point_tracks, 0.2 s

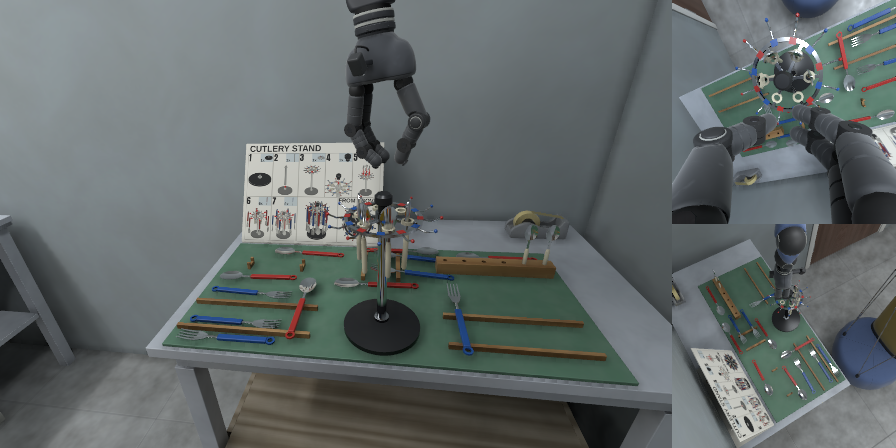R 89 -120 579, 17 91 39, -82 -8 57, 17, tips 0 -21 177, 15 19 178, -15 19 178. Base. Camera 504, -5 -89 -44
0: (379.4, 74.7, 0.532)
1: (398.6, 151.0, 0.568)
2: (378.4, 151.8, 0.589)
3: (0.000, -0.021, 0.177)
4: (0.015, 0.019, 0.178)
5: (-0.015, 0.019, 0.178)
base: (0.000, 0.000, 0.000)

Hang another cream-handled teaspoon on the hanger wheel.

0: (419.5, 67.4, 0.547)
1: (433.4, 143.1, 0.581)
2: (413.9, 142.6, 0.607)
